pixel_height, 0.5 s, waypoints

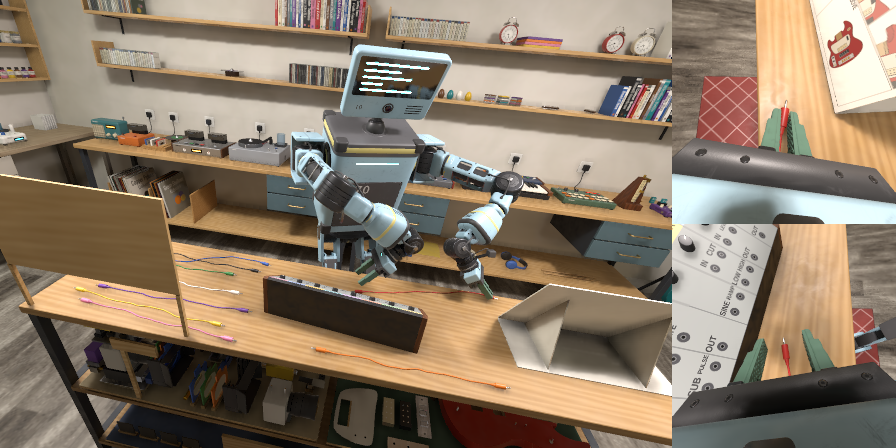R 140 650 850, -70 71 -7, -11 0 99, 50. L 604 693 852, 65 71 -29, -40 0 -91, 11. Base. Camera 719, 4 47 88, 100 -8 0

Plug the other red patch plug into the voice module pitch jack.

R361282042500500500500 L490293026500501500490 B500500500
